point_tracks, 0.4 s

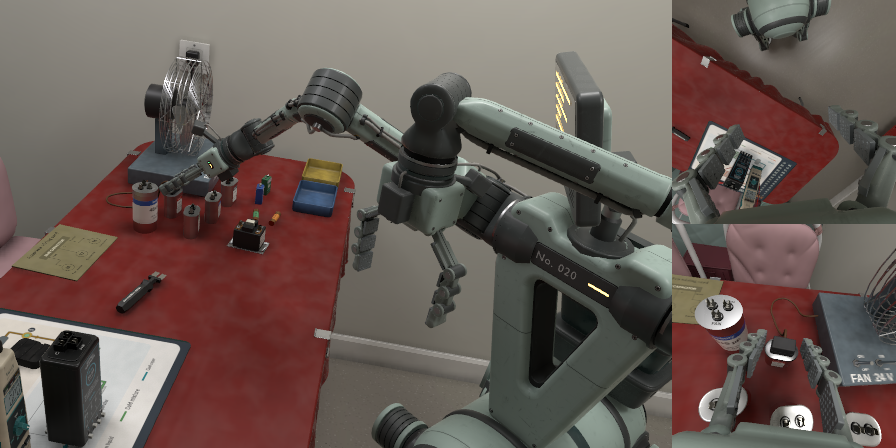R -362 -93 1416, -82 36 45, 29 -43 86, 53. L 73 85 763, -14 86 48, 63 46 -63, 116. Camera 734, 14 -87 -48
0: (213.1, 160.1, 1.361)
1: (165.8, 187.6, 1.384)
2: (182.1, 175.6, 1.447)
10: (415.4, 206.4, 0.705)
11: (436.0, 324.8, 0.720)
12: (358.6, 265.4, 0.805)

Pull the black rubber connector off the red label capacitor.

0: (213.0, 160.2, 1.361)
1: (169.5, 185.0, 1.398)
2: (178.6, 178.3, 1.433)
10: (415.3, 206.6, 0.705)
11: (435.9, 324.9, 0.720)
12: (358.5, 265.5, 0.806)
